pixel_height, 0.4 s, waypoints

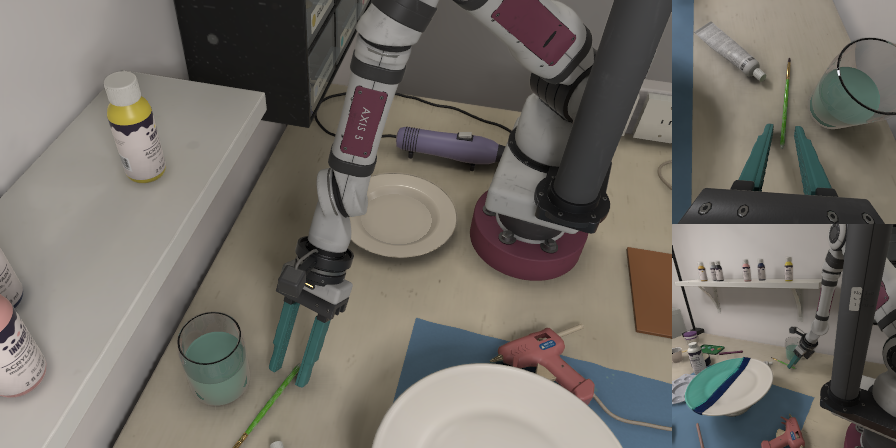R -61 700 425, -28 86 -44, -84 0 54, 30. Camera 721, 0 72 70, 100 0 0

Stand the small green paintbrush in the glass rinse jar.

R288371016499501501500
